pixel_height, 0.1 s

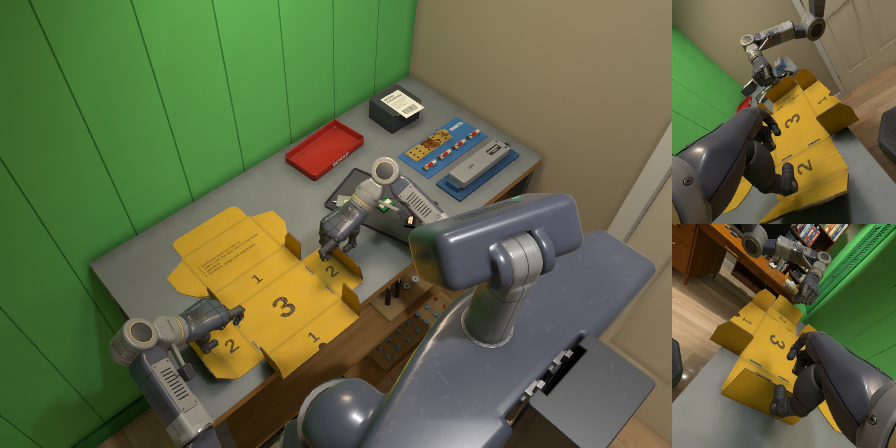R -8 1078 786, -21 96 -18, -74 -28 -62, 26, tips 16 19 106, 16 77 108, 6 44 74, -10 40 66, -22 39 60. L -241 1066 573, 19 96 20, -69 28 -67, 29, tips 15 -17 107, 16 -77 108, 6 -44 74, -10 -41 66, -21 -39 60. Base. Camera 1147, -1 77 64, 100 1 0

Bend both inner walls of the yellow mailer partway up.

R333252086501500499504t500496501i500500500m500500500r500500500l500500499 L232332101503499511501t501501500i500500500m500500500r500500500l500500499 B500500500
